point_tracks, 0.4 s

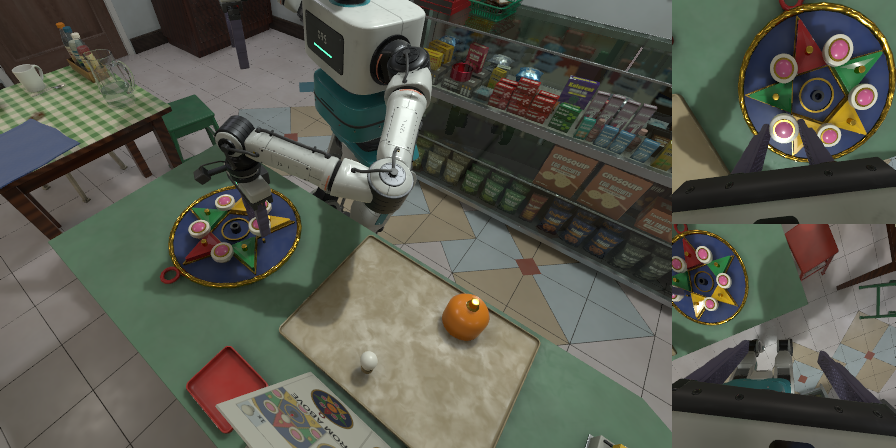R -263 -468 919, -1 64 77, -34 -72 60, 128. L -192 -2 838, -1 64 77, -60 -62 51, 51. Base. Camera 731, 1 -64 -77
0: (228.2, 1.1, 0.827)
1: (243.4, 63.5, 0.874)
2: (234.3, 40.7, 0.963)
10: (248.8, 187.8, 0.745)
11: (251.3, 213.7, 0.856)
12: (265.0, 231.5, 0.820)
base: (0.000, 0.000, 0.000)

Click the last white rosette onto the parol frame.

0: (228.2, 1.1, 0.827)
1: (243.4, 63.4, 0.874)
2: (234.3, 40.7, 0.963)
10: (250.6, 192.9, 0.757)
11: (253.8, 219.0, 0.865)
12: (265.5, 234.3, 0.834)
